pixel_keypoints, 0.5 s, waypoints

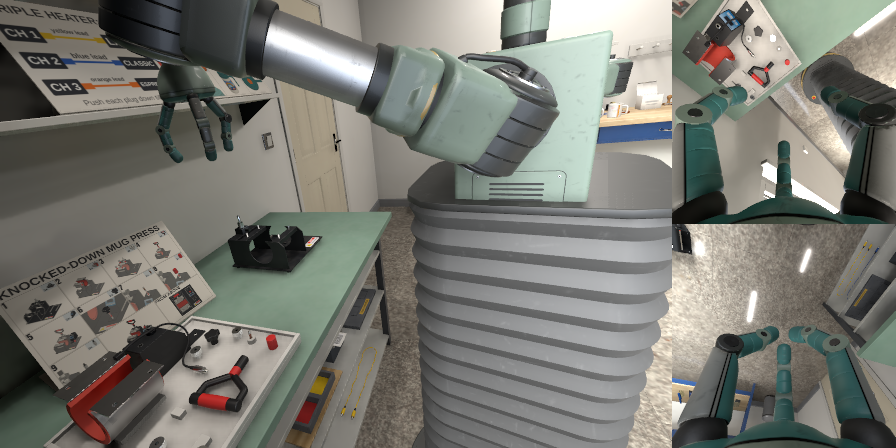R 554 -240 1106, 15 92 37, -83 -9 55, 14, tips 0 -15 147, 13 8 146, -13 7 146. L -244 -138 587, 15 92 37, 49 -40 78, 92, tips 0 54 147, 47 -27 147, -47 -27 147. Base. Camera 1372, -15 -91 -38

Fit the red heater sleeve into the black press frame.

R656344499662397497649397502t500500500i500501501m500501501 L349285497393379501343399493t500500500i500500500m500500500 B566529466
